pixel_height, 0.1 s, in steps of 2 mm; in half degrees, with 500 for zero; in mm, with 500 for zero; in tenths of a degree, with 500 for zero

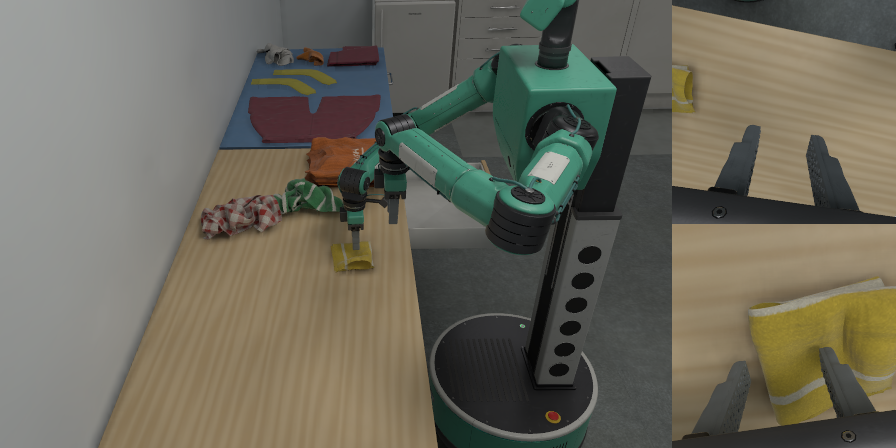R 30 1070 1474, 1 100 0, 2 0 -100, 57. L 112 772 1167, -1 100 1, -1 1 -100, 38. Base. Camera 1896, -2 57 82, 100 3 0

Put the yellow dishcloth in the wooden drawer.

R355242406500500501500 L392212562 B500500500
